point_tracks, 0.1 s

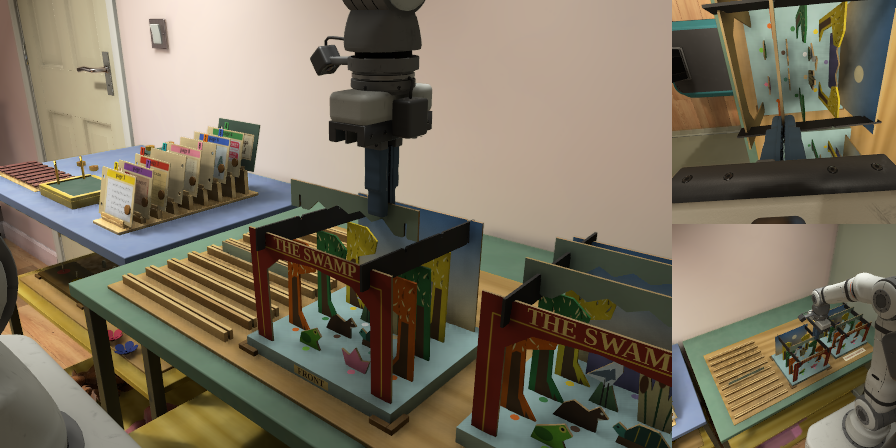R 49 -22 616, 2 94 35, 68 -26 68, 2. Base. Camera 411, -1 -94 -34
0: (381.9, 87.5, 0.575)
1: (373.9, 204.6, 0.609)
2: (386.9, 199.6, 0.624)
base: (0.000, 0.000, 0.000)

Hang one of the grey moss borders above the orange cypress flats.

0: (381.9, 90.5, 0.576)
1: (374.6, 206.9, 0.611)
2: (386.4, 202.4, 0.624)
